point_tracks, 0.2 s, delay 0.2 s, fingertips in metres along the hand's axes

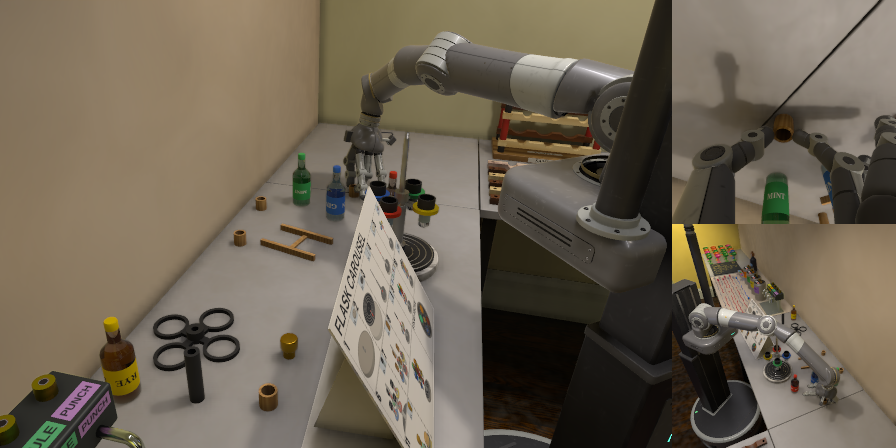R 55 -120 1551, -21 91 36, 41 41 -81, 23, tips 0 -25 176, 30 118 163, 0 21 177, -30 114 166. Base. Camera 660, 3 -88 -47
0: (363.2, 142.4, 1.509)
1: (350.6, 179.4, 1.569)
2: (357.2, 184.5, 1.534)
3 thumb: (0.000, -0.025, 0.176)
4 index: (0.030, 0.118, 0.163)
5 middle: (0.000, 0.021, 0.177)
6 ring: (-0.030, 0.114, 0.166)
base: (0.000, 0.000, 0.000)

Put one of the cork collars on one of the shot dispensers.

0: (363.6, 136.0, 1.499)
1: (352.6, 174.7, 1.550)
2: (355.7, 177.0, 1.534)
3 thumb: (0.000, -0.006, 0.169)
4 index: (0.030, 0.105, 0.171)
5 middle: (0.000, -0.006, 0.166)
6 ring: (-0.030, 0.109, 0.169)
